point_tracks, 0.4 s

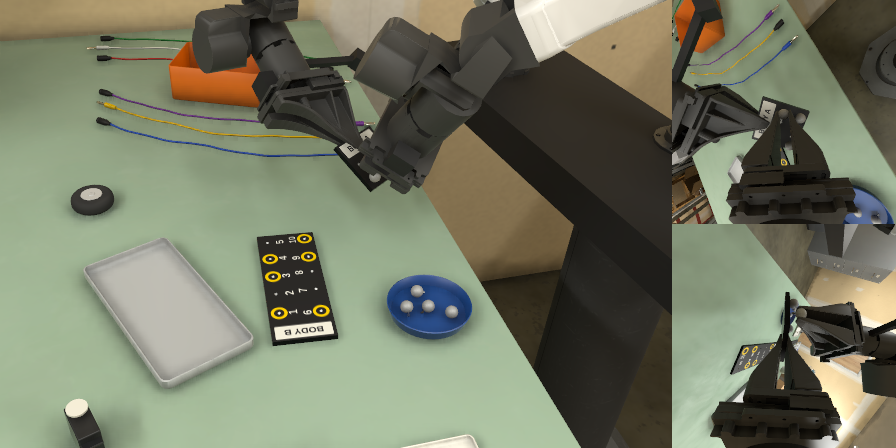R 24 -102 907, 45 85 -27, 43 -47 -77, 5. L 67 -103 900, -36 33 87, 85 51 16, 12. Camera 563, 3 -80 -60
0: (312.0, 65.4, 0.939)
1: (349.6, 146.9, 0.917)
2: (358.8, 135.7, 0.897)
10: (435.5, 93.1, 0.795)
11: (400.0, 146.7, 0.903)
12: (378.2, 133.0, 0.898)

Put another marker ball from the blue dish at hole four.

0: (311.9, 65.4, 0.939)
1: (350.5, 145.8, 0.915)
2: (357.8, 136.9, 0.899)
10: (434.6, 92.7, 0.795)
11: (397.0, 145.3, 0.902)
12: (377.6, 132.7, 0.897)
